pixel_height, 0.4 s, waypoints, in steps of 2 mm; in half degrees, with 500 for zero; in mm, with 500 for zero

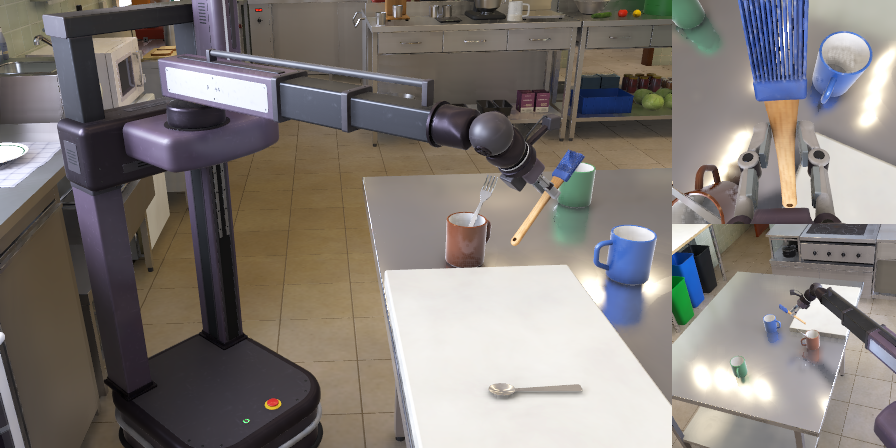R 383 457 1186, 66 67 35, 47 1 -88, 21. Camera 1517, -1 40 92, 100 2 0

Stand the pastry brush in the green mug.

R564147551515490474479
